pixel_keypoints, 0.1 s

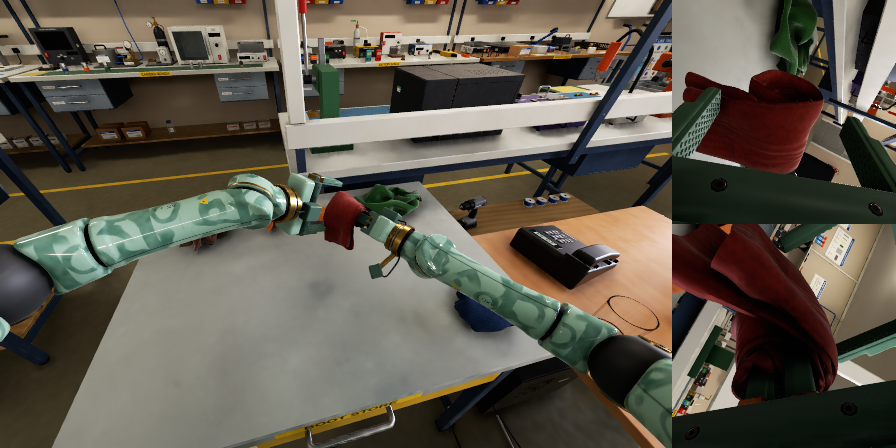R 31 -30 597, -74 -45 50, -47 -18 -86, 4. L -19 -41 581, 58 -3 82, 34 -90 -28, 100. Base. Head -3 40. Camera 1316, 0 -76 -64

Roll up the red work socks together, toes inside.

R556516500513480495511478505 L459468523505436521486506518 B500500500
